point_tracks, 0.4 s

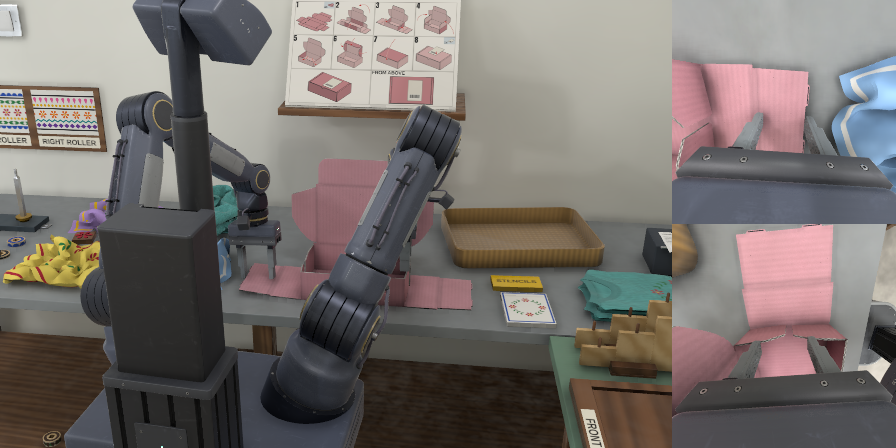R 155 76 1669, 2 91 41, -14 40 -90, 64. L -180 112 1732, 5 96 27, -97 -1 23, 57. Base. Camera 801, -1 -92 -39
0: (405.5, 207.4, 1.620)
1: (405.8, 249.0, 1.706)
2: (403.6, 265.7, 1.631)
10: (253.0, 221.7, 1.699)
11: (241.5, 271.3, 1.740)
12: (273.0, 272.2, 1.723)
base: (0.000, 0.000, 0.000)

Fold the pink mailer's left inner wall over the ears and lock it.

0: (405.5, 211.4, 1.625)
1: (405.1, 253.2, 1.711)
2: (403.1, 269.7, 1.634)
10: (250.3, 210.8, 1.677)
11: (250.5, 260.6, 1.725)
12: (274.9, 258.1, 1.709)
